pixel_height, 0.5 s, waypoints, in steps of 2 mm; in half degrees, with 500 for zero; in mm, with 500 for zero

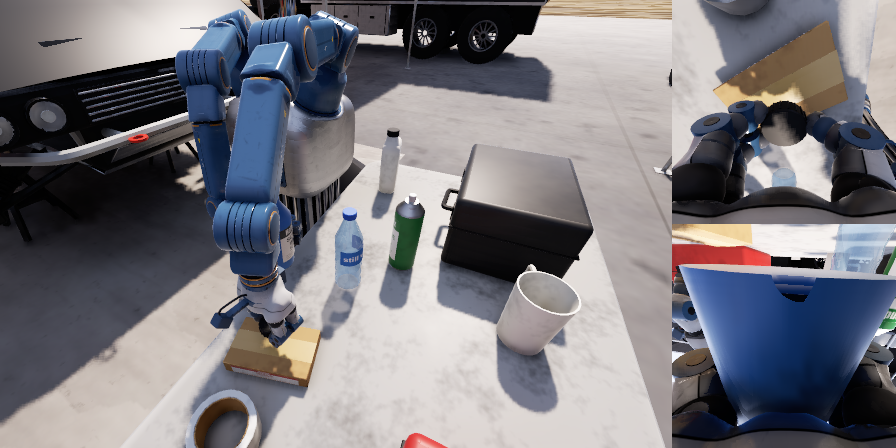R -123 434 498, 76 0 -65, 65 0 76, 55, tips 0 -41 115, 15 35 117, -15 37 117. L -119 467 317, 0 100 0, -81 0 59, 32, tips 0 30 114, 15 -23 117, -16 -25 117. Camera 1302, 0 61 79, 100 0 0

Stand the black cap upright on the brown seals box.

R280240434500500500485t500519494i500481494m500480494 L270327409500499500486t500482491i497515493m504517491
